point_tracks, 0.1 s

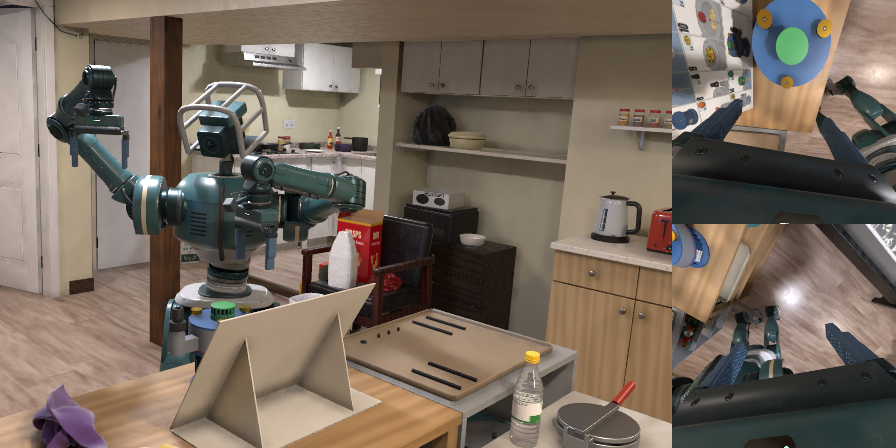R -593 -153 1695, -5 98 18, -100 -4 -9, 110. L -187 81 1557, -5 98 17, -65 -16 75, 110. Base. Camera 652, 5 -98 -18
0: (98.3, 113.7, 1.674)
1: (125.4, 163.2, 1.701)
2: (72.2, 160.9, 1.690)
10: (255.4, 206.5, 1.537)
11: (238.6, 252.6, 1.606)
12: (269.9, 263.8, 1.508)
base: (0.000, 0.000, 0.000)

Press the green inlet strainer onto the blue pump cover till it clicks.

0: (98.2, 113.8, 1.673)
1: (125.3, 163.3, 1.701)
2: (72.1, 161.0, 1.689)
10: (256.8, 205.9, 1.539)
11: (240.0, 251.8, 1.608)
12: (271.4, 263.1, 1.511)
